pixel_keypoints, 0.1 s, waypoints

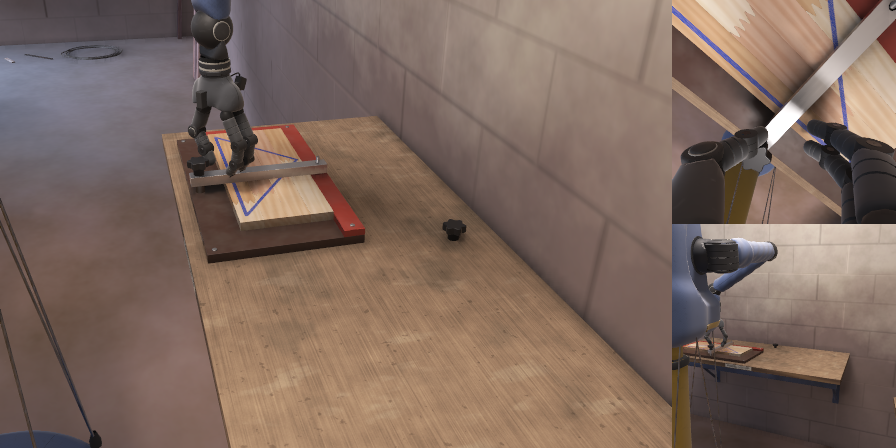R -232 -130 1419, -1 88 47, 82 27 -50, 48, tips 0 -32 177, 15 39 177, -15 38 178. Base. Camera 1475, 2 -88 -48

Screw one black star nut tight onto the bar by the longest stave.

R384321492376401491400410494t500505499i500500500m500500500 B500500500
